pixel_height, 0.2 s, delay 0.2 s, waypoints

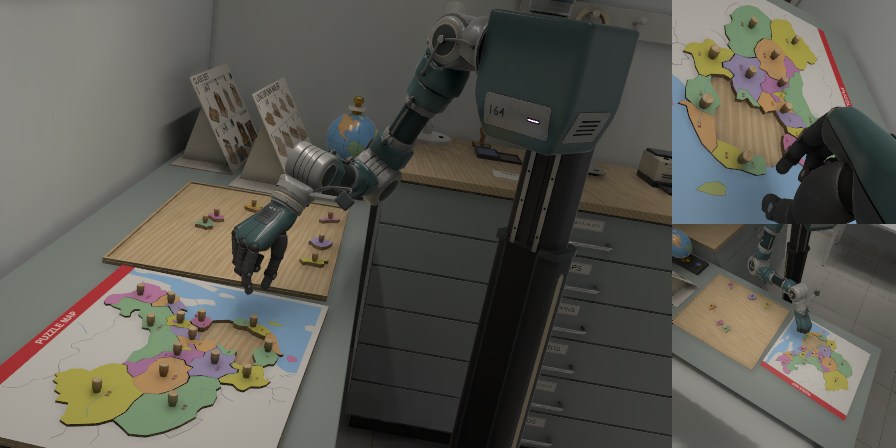R -63 489 1021, -3 100 -1, -67 -2 -74, 10, tips 15 29 125, 15 65 125, 6 43 74, -9 39 64, -21 38 58. Base. Camera 564, 5 33 94, 99 -14 0

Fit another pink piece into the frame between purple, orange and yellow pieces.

R244255075501499498499t500501500i500499500m500500500r500501501l500500501 B501501500
